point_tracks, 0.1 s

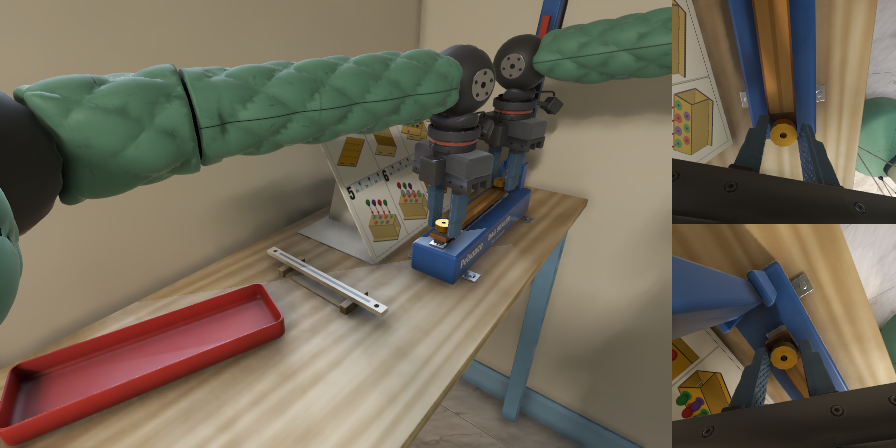R 318 -84 734, 4 88 47, 50 39 -77, 32. L 168 -1 591, 4 88 47, 49 39 -78, 32. Camera 369, -5 -88 -47
0: (510.9, 116.0, 0.677)
1: (489.0, 175.1, 0.754)
2: (511.7, 183.4, 0.713)
10: (451.1, 147.0, 0.535)
11: (455.8, 229.2, 0.571)
12: (432.0, 216.4, 0.611)

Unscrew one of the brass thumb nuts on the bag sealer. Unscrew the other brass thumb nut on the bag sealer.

0: (510.9, 115.9, 0.677)
1: (494.6, 174.3, 0.756)
2: (506.3, 184.3, 0.710)
10: (451.4, 147.0, 0.535)
11: (448.9, 230.6, 0.568)
12: (439.0, 215.2, 0.614)
